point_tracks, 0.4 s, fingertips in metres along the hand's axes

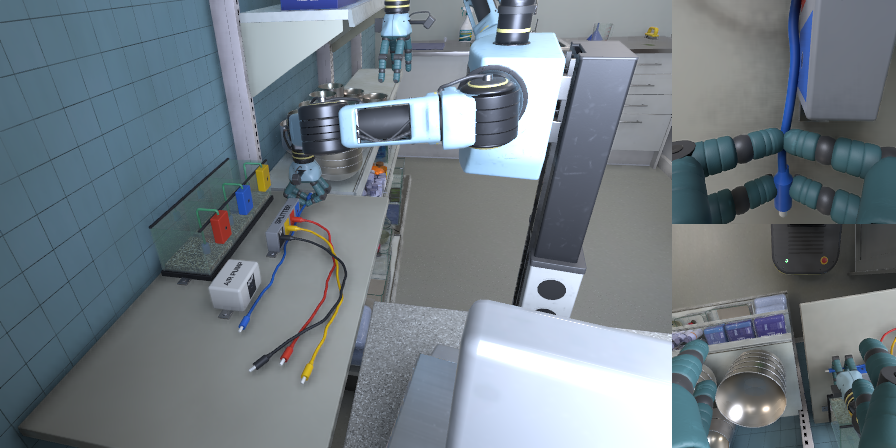R 151 -386 1063, 5 86 51, -36 49 -79, 112, tips 19 -66 131, 19 66 131, -19 66 131, -19 -66 131. L -78 -50 1156, 4 87 49, -98 -6 19, 0, tips 19 7 107, 19 -7 108, -19 -11 107, -19 11 107. Base. Camera 1465, -5 -86 -51
0: (395.7, 18.0, 1.002)
1: (400.7, 65.4, 1.115)
2: (387.8, 76.0, 1.011)
3 thumb: (0.019, -0.066, 0.131)
4 index: (0.019, 0.066, 0.131)
5 middle: (-0.019, 0.066, 0.131)
6 ring: (-0.019, -0.066, 0.131)
10: (303.4, 163.8, 1.097)
11: (303.3, 204.5, 1.158)
12: (310.3, 204.9, 1.154)
13 thumb: (0.019, 0.007, 0.107)
14 index: (0.019, -0.007, 0.108)
15 middle: (-0.019, -0.011, 0.107)
16 ring: (-0.019, 0.011, 0.107)
base: (0.000, 0.000, 0.000)

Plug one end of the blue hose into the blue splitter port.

0: (396.3, 17.9, 1.001)
1: (401.2, 65.3, 1.114)
2: (388.4, 76.0, 1.010)
10: (306.4, 150.5, 1.053)
11: (306.4, 194.1, 1.111)
12: (314.0, 193.6, 1.111)
13 thumb: (0.018, -0.006, 0.096)
14 index: (0.019, 0.013, 0.088)
15 middle: (-0.019, 0.008, 0.090)
16 ring: (-0.019, -0.008, 0.090)
